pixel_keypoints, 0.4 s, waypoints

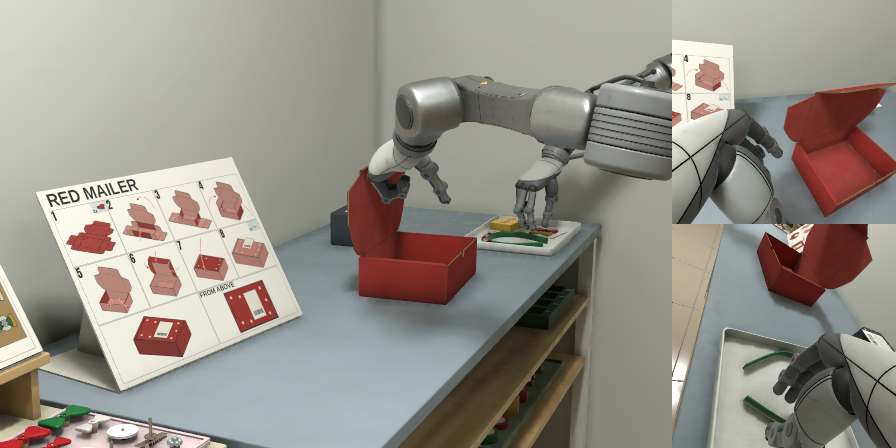R 459 -3 2187, 1 98 21, -84 12 -53, 30, tips 15 27 134, 25 74 135, 7 74 135, -11 44 71. L 129 -47 1556, 43 62 65, 85 -2 -53, 58, tips 10 0 134, 16 -102 135, 7 -47 80, -11 -43 71. Camera 1259, 0 -98 -21

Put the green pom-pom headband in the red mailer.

R701436502706512501692516503t500500500i500500500m500500500r500500500 L549380500600454500557456500t500500500i500501500m500500500r500500500
